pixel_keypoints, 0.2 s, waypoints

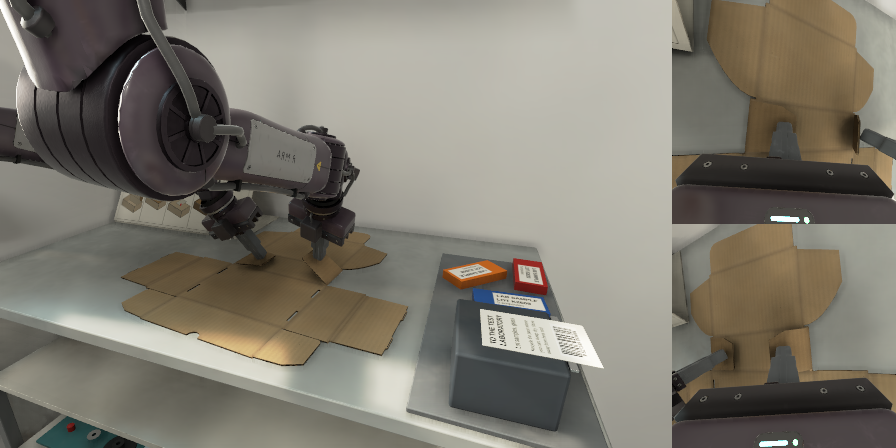R -32 55 725, -7 69 72, 87 40 -30, 0. L -162 60 792, 47 74 47, 84 -22 -49, 0. Base. Camera 1123, 0 -94 -33

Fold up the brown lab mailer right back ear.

R482493516471549518482558517 L389483502426545502419548502 B500500500
